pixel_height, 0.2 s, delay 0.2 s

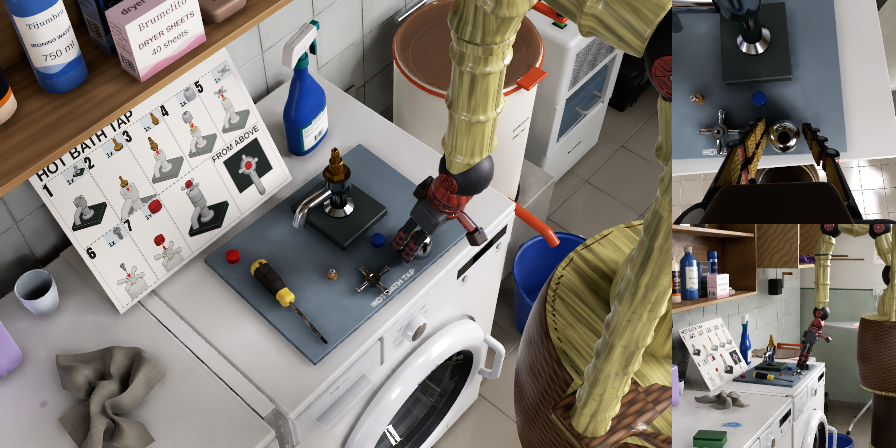R 89 1252 918, -22 94 24, 73 -1 69, 60. Camera 1296, -4 79 61, 100 5 0

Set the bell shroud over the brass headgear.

R417237045500500500458
